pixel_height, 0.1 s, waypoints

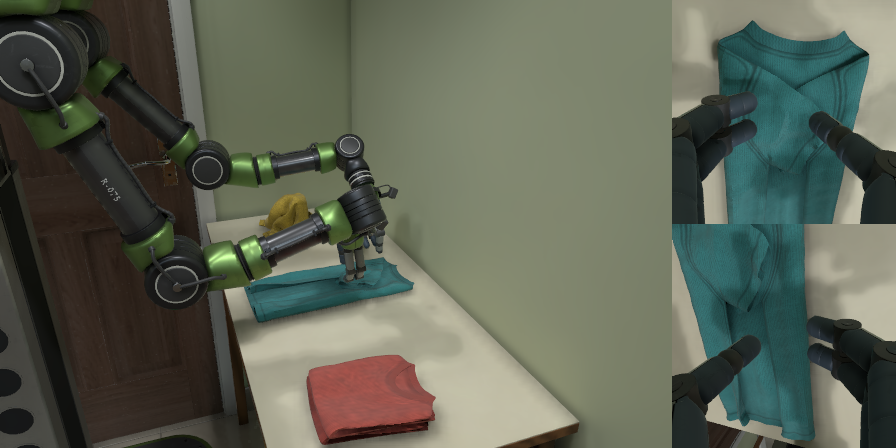R 15 547 1026, -1 95 32, 32 31 -90, 34, tips 0 -26 146, 12 25 147, -12 25 147. L 84 562 1171, 17 98 -13, 30 -17 -94, 39, tips 0 28 145, 12 -28 146, -12 -28 146. Base. Camera 649, -1 40 92, 100 2 0

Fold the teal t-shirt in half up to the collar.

R362262102496500496499t500500500i500500500m500500500 L375241086499500503495t500498499i500502500m500501500 B501500500
